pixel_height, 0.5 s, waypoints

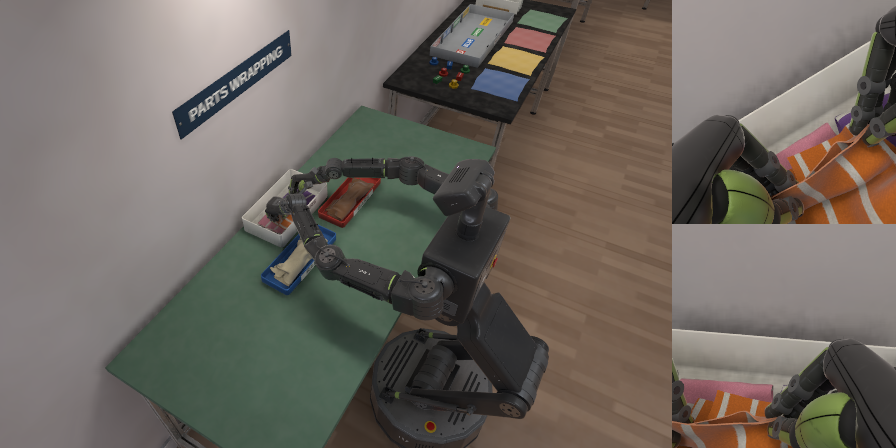R -195 1339 1406, -45 80 -39, -75 -10 66, 0, tips 13 40 125, 22 50 126, 3 52 126, -13 46 122, -28 49 109. L -231 1346 1319, 2 97 23, 82 12 -56, 0, tips 14 -37 125, 21 -50 125, 4 -48 126, -12 -47 121, -27 -49 109. Base. Camera 1407, -1 73 69, 100 1 0

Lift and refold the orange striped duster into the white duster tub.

R292197066500500499500t504521492i498489496m501493497l500501500 L281214057500500500500t502478492i499511496m501506497r500500500l500500500 B500500500
